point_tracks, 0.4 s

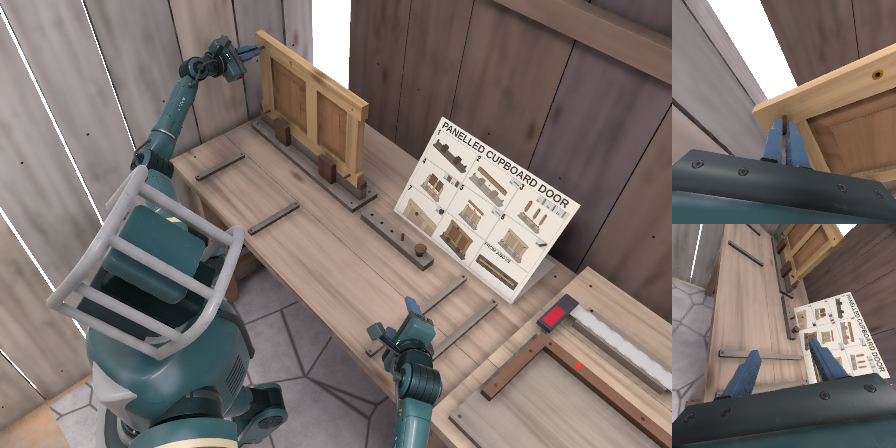R 130 187 1093, -3 -36 93, 46 -83 -31, 67. L -233 -495 1564, 68 -44 59, 49 87 8, 7. Base. Camera 1170, 1 -66 -75
0: (409.3, 351.9, 0.981)
1: (389.4, 333.5, 1.106)
2: (410.9, 299.5, 1.079)
10: (219.6, 60.9, 1.494)
11: (255.8, 53.8, 1.565)
12: (251.1, 45.5, 1.563)
base: (0.000, 0.000, 0.000)

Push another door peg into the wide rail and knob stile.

0: (409.3, 352.0, 0.981)
1: (389.4, 333.6, 1.106)
2: (410.9, 299.6, 1.079)
10: (223.0, 59.7, 1.499)
11: (258.3, 51.6, 1.570)
12: (254.8, 45.3, 1.568)
